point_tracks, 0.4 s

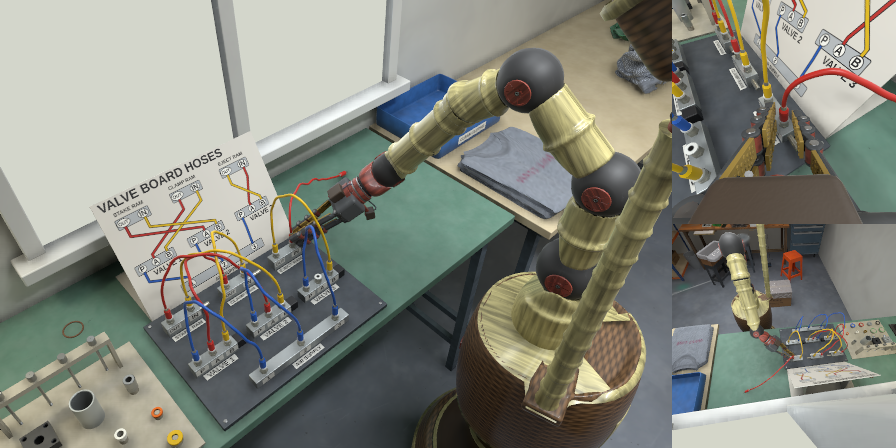R -91 23 1376, -78 54 30, -22 -69 69, 22. Base. Camera 1049, -1 -72 -69
0: (336.1, 205.7, 1.340)
1: (299.8, 238.4, 1.361)
2: (296.8, 226.5, 1.390)
base: (0.000, 0.000, 0.000)

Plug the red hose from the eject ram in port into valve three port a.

0: (349.8, 186.6, 1.320)
1: (315.7, 221.8, 1.351)
2: (312.0, 209.6, 1.378)
